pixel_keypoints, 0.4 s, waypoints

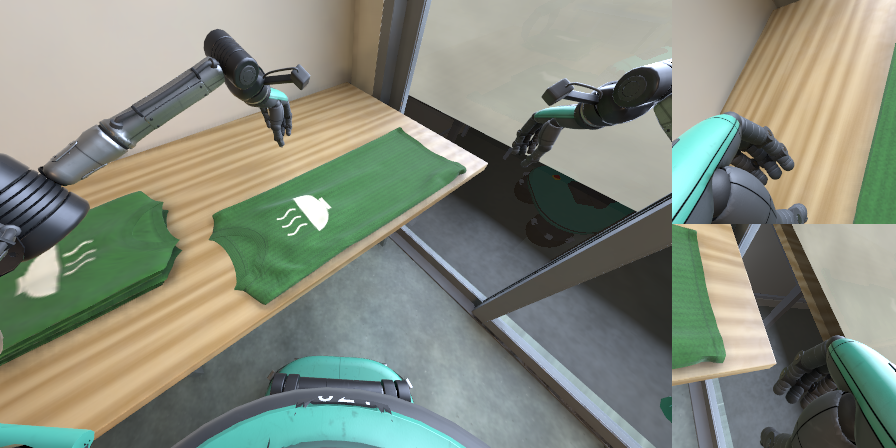R 431 -159 516, 1 59 81, 13 -80 58, 31, tips 15 24 124, 21 70 125, 4 70 126, -12 71 122, -27 72 109. L -132 -222 565, 0 59 81, -13 80 -58, 32, tips 15 -24 124, 21 -70 125, 4 -70 125, -13 -70 122, -27 -72 109. Base. Head 3 46. Camera 1261, -1 -58 -81

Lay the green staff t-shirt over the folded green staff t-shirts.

R728317502689406506682388498t500500500i500500500m500500500r500500500l500500500 L437290499445375503450360496t500500500i500499500m500499500r500500500l500500500 B500510485
